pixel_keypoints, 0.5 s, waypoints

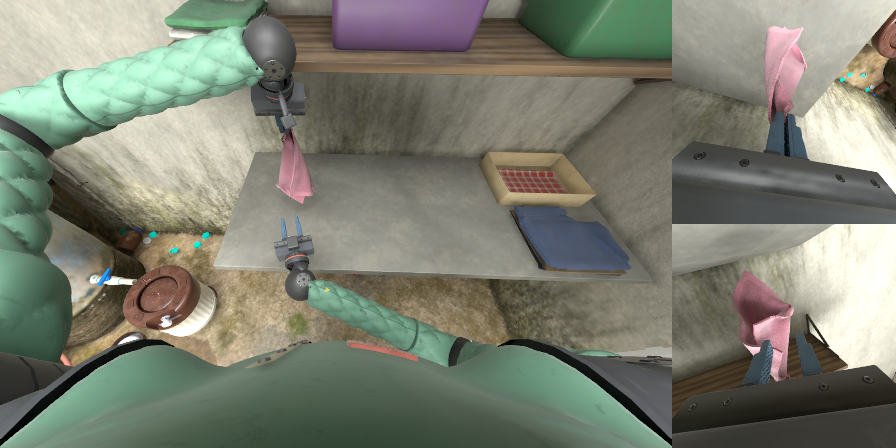R -149 -8 724, -24 -85 47, -97 20 -14, 33. L -136 -253 587, -11 21 97, -99 7 -13, 3. Base. Head 0 55. Camera 1573, 0 -57 -82

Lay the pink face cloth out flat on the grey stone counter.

R454538376477497417460490437 L466324482465376486471373485 B500500500 E501500
